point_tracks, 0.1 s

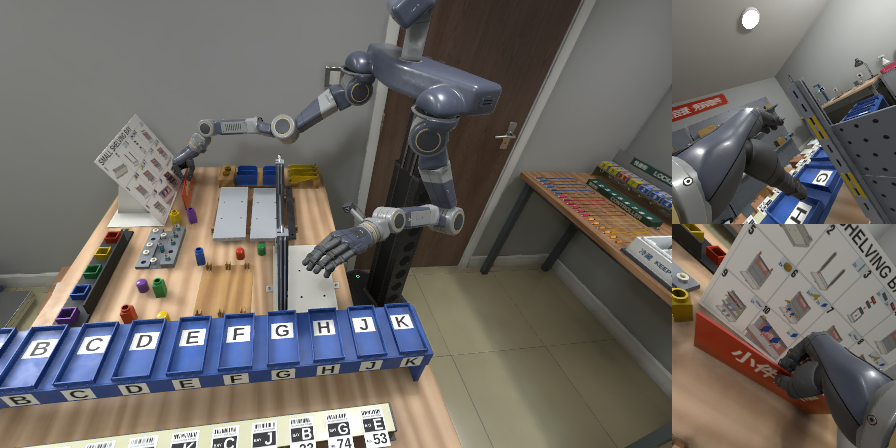R -612 -187 1332, -10 79 61, -96 9 -27, 0, tips 15 40 124, 21 53 126, 6 53 125, -10 41 57, -20 37 58. L -39 102 746, -63 77 -7, 32 34 88, 96, tips 15 12 123, 21 -106 124, 4 -106 125, -13 -107 122, -28 -104 102. Base. Camera 1610, 10 -79 -61
0: (180.0, 150.3, 1.259)
1: (188.2, 177.2, 1.335)
2: (182.9, 177.4, 1.329)
3: (0.015, 0.040, 0.124)
4: (0.021, 0.053, 0.126)
5: (0.006, 0.053, 0.125)
6: (-0.010, 0.041, 0.057)
7: (-0.020, 0.037, 0.058)
10: (350.7, 227.0, 0.754)
11: (326.5, 272.7, 0.797)
12: (307.8, 261.5, 0.694)
13: (0.015, 0.012, 0.123)
14: (0.021, -0.106, 0.124)
15: (0.004, -0.106, 0.125)
16: (-0.013, -0.107, 0.122)
17: (-0.028, -0.104, 0.102)
base: (0.000, 0.000, 0.000)

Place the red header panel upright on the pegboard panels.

0: (179.5, 148.0, 1.252)
1: (187.8, 175.1, 1.329)
2: (182.4, 175.4, 1.323)
3: (0.018, 0.066, 0.111)
4: (0.021, 0.041, 0.121)
5: (0.005, 0.042, 0.119)
6: (-0.010, 0.040, 0.057)
7: (-0.019, 0.037, 0.058)
10: (350.7, 227.0, 0.754)
11: (326.6, 272.7, 0.797)
12: (307.9, 261.5, 0.694)
